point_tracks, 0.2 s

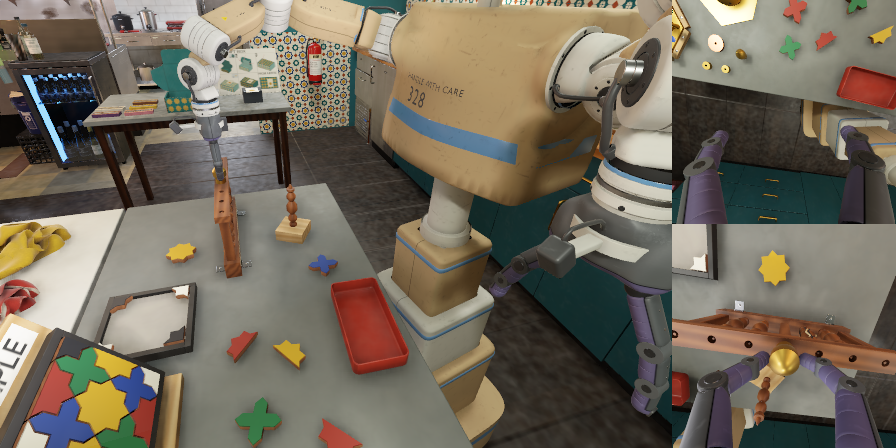R -301 -136 892, -1 83 56, -37 -52 77, 32, tips 0 -24 146, 0 25 146. L 221 107 340, 0 83 56, -47 -49 73, 126, tips 0 75 146, 0 -74 147. Base. Camera 599, 0 -83 -56
0: (208.6, 123.8, 0.825)
1: (219.0, 174.2, 0.871)
2: (216.7, 166.0, 0.912)
3: (0.000, -0.024, 0.146)
4: (0.000, 0.025, 0.146)
10: (616.8, 232.7, 0.273)
11: (499.8, 285.8, 0.393)
12: (644.8, 396.6, 0.286)
13: (0.000, 0.075, 0.146)
14: (0.000, -0.074, 0.147)
base: (0.000, 0.000, 0.000)

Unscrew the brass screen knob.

0: (208.7, 123.9, 0.825)
1: (215.7, 175.6, 0.865)
2: (220.0, 164.9, 0.918)
3: (0.000, -0.031, 0.146)
4: (0.000, 0.030, 0.146)
10: (616.9, 232.7, 0.273)
11: (499.8, 285.6, 0.393)
12: (644.8, 396.5, 0.287)
